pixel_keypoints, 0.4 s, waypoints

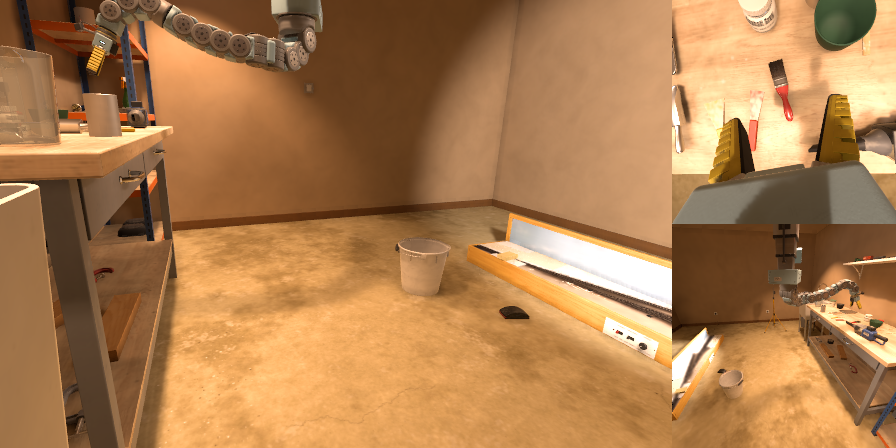R -877 -541 1311, -38 92 5, -49 -24 84, 92. Base. Camera 929, 2 -96 -27

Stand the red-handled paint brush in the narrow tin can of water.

R277285523265330523266331521 B500500500
